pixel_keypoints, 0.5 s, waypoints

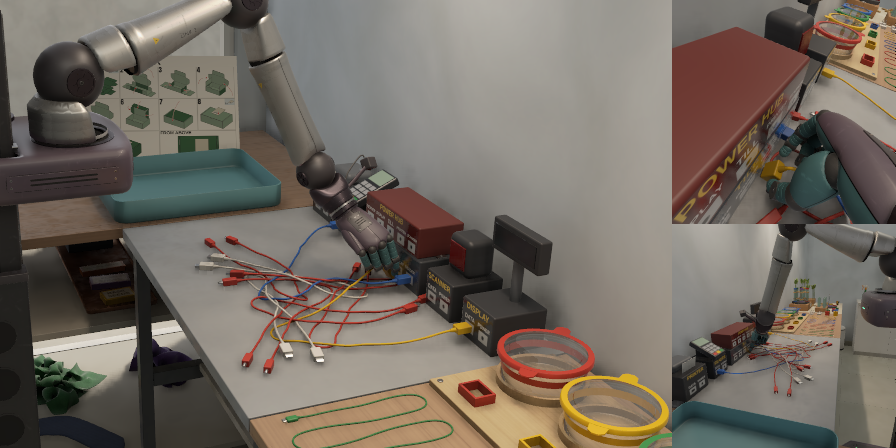R 101 84 1929, 31 78 54, 56 31 -77, 17, tips 15 24 125, 15 70 125, 7 43 74, -10 40 66, -21 39 60. Base. Camera 799, 4 -93 -36

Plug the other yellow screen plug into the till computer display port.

R532488501545555500553563503t501507499i501494499m500500499r500500499l500500499
